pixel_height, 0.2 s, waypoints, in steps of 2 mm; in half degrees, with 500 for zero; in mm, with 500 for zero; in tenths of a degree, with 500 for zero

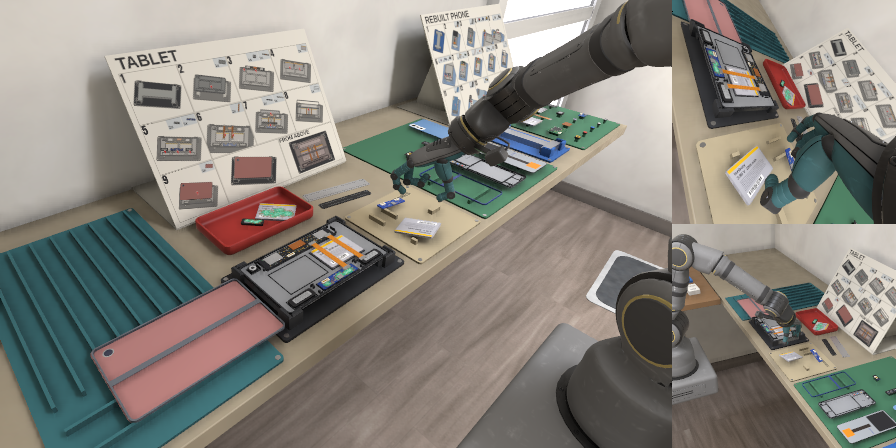R 160 378 636, 0 100 0, -95 0 30, 34, tips 12 7 93, 12 71 93, 5 37 62. Base. Camera 1303, 2 57 82, 100 -4 0

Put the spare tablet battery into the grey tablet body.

R419197462500496500501t500500501i500500500m500500500 B500500500
